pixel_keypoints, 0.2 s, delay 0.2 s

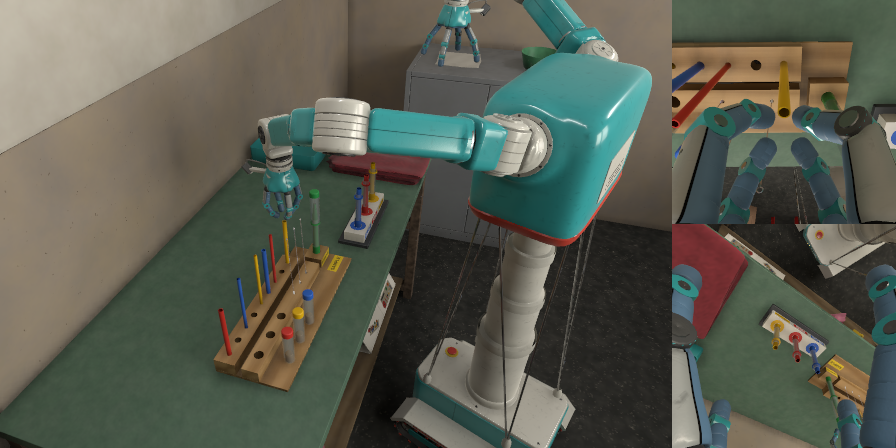R 305 -455 1342, 1 81 59, -47 53 -71, 126, tips 0 -73 123, 72 0 123, 0 72 123, -72 0 123. L -128 -31 1231, 1 81 59, -44 -53 73, 21, tips 0 17 123, 18 0 123, 0 -17 123, -17 0 123. Base. Camera 903, -1 -81 -59

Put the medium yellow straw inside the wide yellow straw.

R618175500 L445434517445491514450501518t500500500i500500500m500500500 B500500500
